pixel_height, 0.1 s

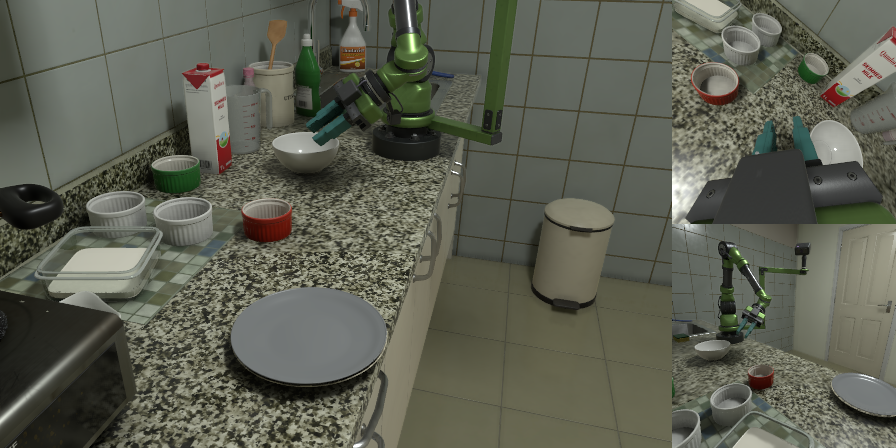R -35 336 1076, -79 61 -2, -38 -47 80, 26. Camera 476, 0 45 90, 100 0 0

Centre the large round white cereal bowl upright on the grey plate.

R313126139492516494500
